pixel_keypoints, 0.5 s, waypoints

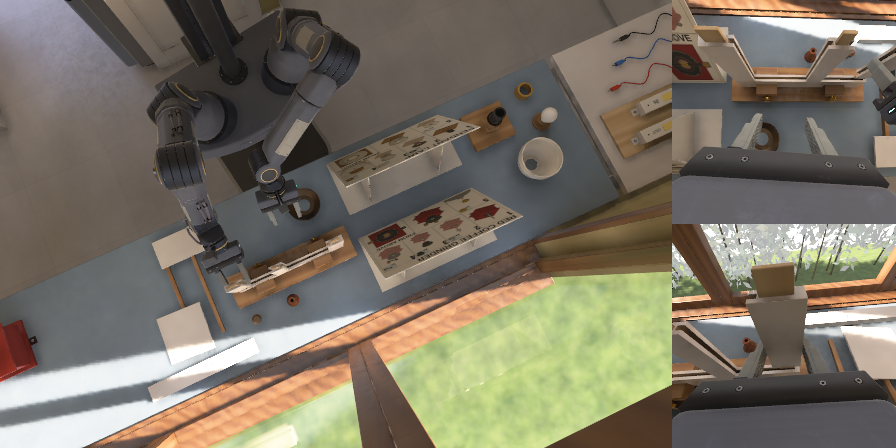R -289 176 1352, 36 85 39, -91 41 -5, 50. L -143 -22 1326, 16 56 81, -94 33 -4, 61. Base. Camera 1520, 0 -14 -99

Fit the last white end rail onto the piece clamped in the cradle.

R384538509412581509393594509 L439449500 B500500500
